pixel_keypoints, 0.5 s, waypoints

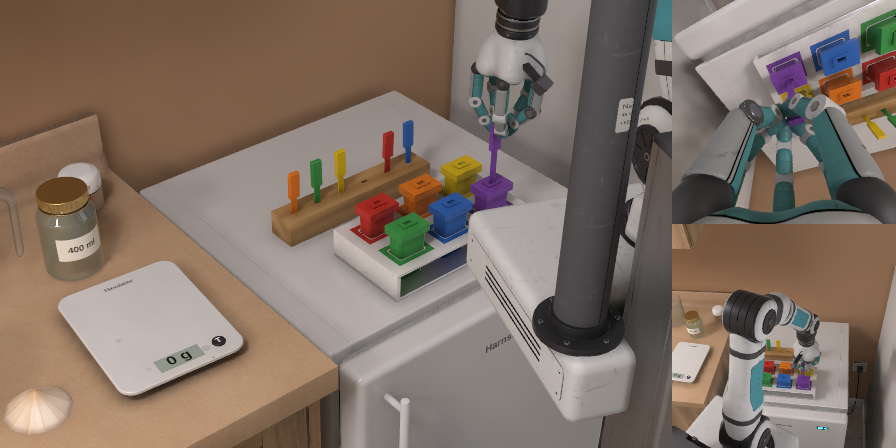R 241 -143 1615, -3 81 59, -78 -39 48, 5, tips 0 -9 146, 11 -7 145, 5 11 146, -6 8 145, -6 -1 143. Base. Camera 1001, -1 -82 -57

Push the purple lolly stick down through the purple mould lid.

R673264509669376510658370508t500514491i483509488m489481486r512484487l515504490 B500500500
